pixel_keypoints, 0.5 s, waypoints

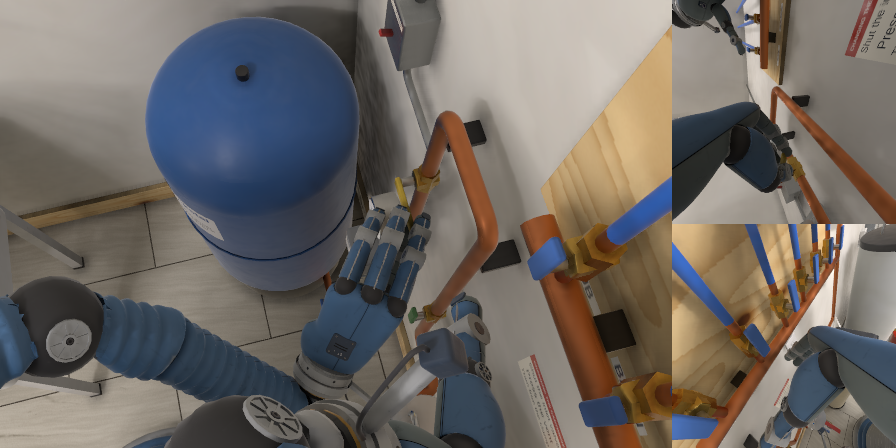R 162 158 578, 43 -30 85, 54 84 3, 154, tips 26 -17 196, 37 167 199, 7 168 200, -22 168 194. L 101 15 964, 38 -85 37, -15 34 93, 16, tips 27 -60 196, 40 -103 203, 5 -101 203, -22 -83 194. Camera 2066, 0 -32 -95

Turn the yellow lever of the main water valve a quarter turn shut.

R646882496626644497730876497 L491665488517565514528538465t500535502i497477494m502479497r500461500
